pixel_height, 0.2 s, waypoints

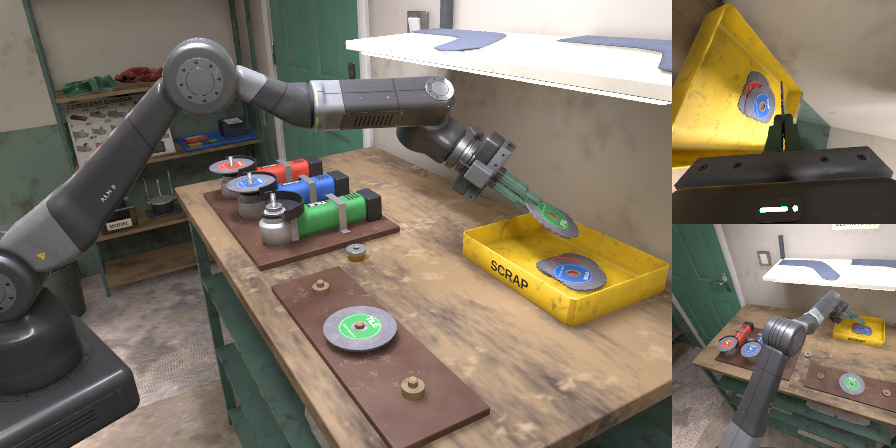R 301 352 814, 76 53 -38, 48 -85 -24, 2. Base. Camera 474, -3 42 91, 100 7 0

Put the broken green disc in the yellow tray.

R537217093500500500498 B500500500
